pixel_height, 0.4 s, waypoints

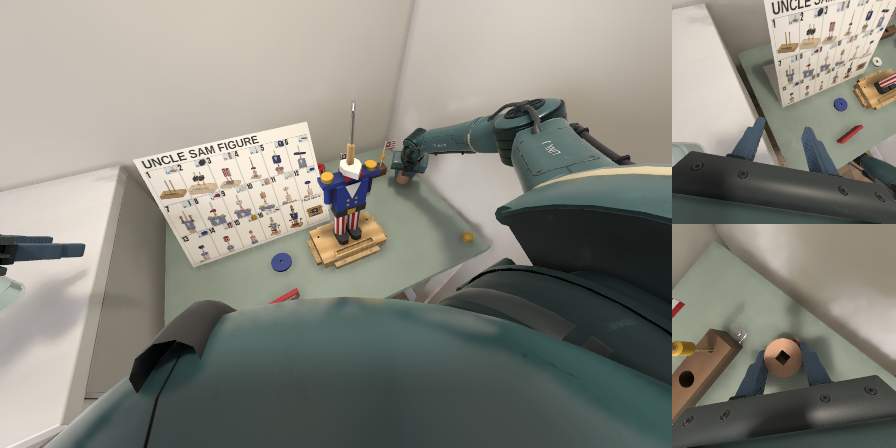R 254 543 664, 11 90 42, 97 -1 -24, 43. L -432 292 187, 11 83 55, 98 1 -21, 52. Base. Head -29 52. Camera 575, 0 78 62, 100 0 0

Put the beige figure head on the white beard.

R400177058500501500490 L054246283 B500500500
